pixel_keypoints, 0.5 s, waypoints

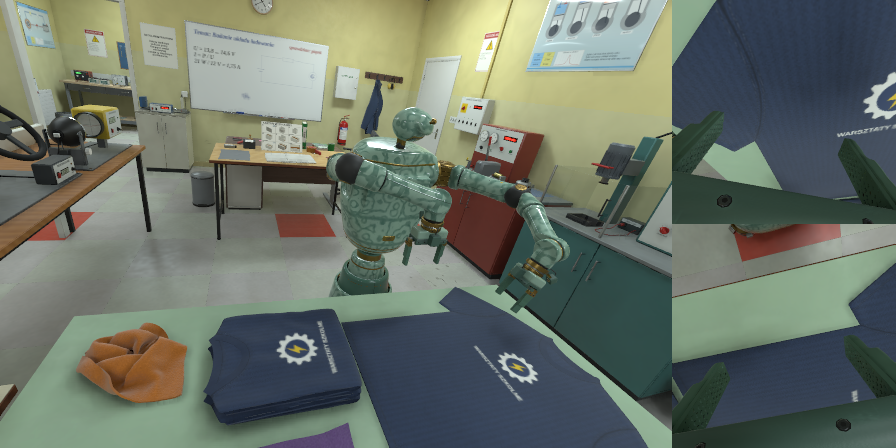R 287 123 1006, -13 90 41, 95 0 30, 110. L 576 253 1007, -51 81 28, -11 26 -96, 110. Base. Camera 1459, 13 -90 -41

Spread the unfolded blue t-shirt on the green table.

R593506495566554501601555489 L718555471720620495687583483 B500500500
